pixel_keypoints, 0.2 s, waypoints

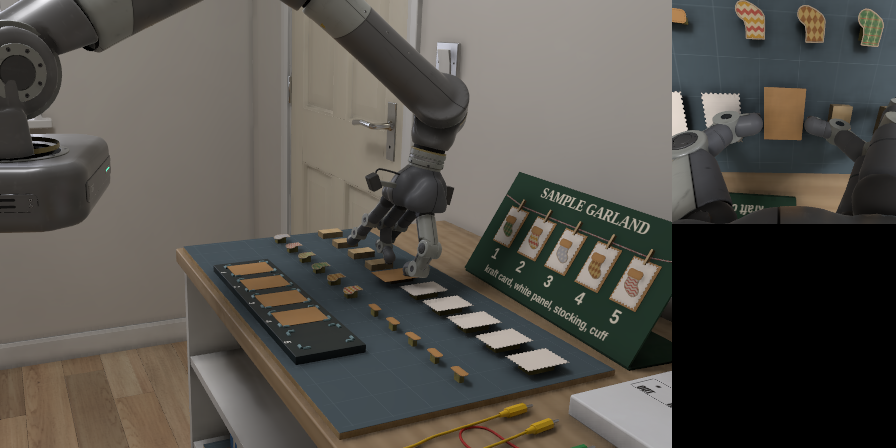R 105 74 1225, -23 96 18, -41 -27 87, 47, tips 0 -36 157, 30 122 159, 0 34 160, -30 122 160. Base. Camera 427, 2 -96 -26

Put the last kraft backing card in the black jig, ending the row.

R579466501572578499550557503t500500500i500504497m500500500r500503497 B500500500
